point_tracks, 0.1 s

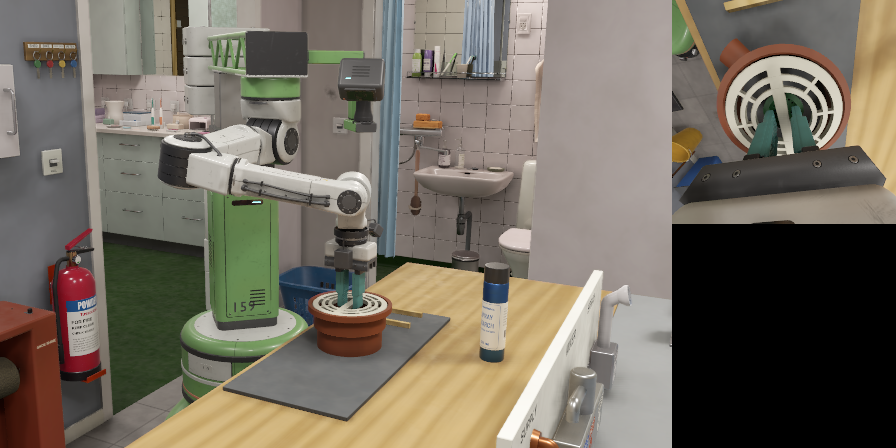R 29 156 1509, -1 97 22, 90 11 -43, 23. Base. Camera 591, 1 -97 -22
0: (350.1, 242.3, 1.483)
1: (339.6, 297.8, 1.519)
2: (358.8, 301.0, 1.500)
base: (0.000, 0.000, 0.000)

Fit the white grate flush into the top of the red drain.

0: (350.1, 230.7, 1.477)
1: (330.8, 285.3, 1.522)
2: (367.9, 291.2, 1.486)
